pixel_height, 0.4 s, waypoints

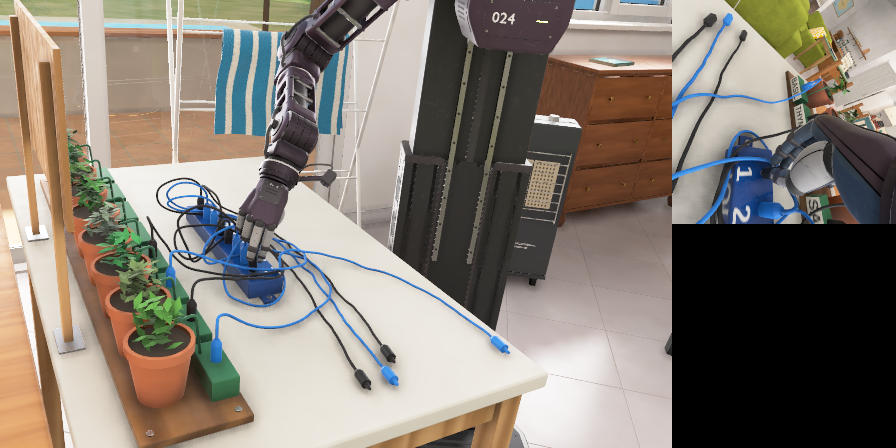R -83 471 931, -24 97 3, -13 0 -99, 3, tips 12 32 104, 20 45 105, 5 50 106, -9 35 50, -18 34 45. Base. Camera 536, 4 40 92, 100 -9 0

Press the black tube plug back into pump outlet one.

R256249070501500500517t500491500i500509501m500506499r500500503l500499505 B500500500
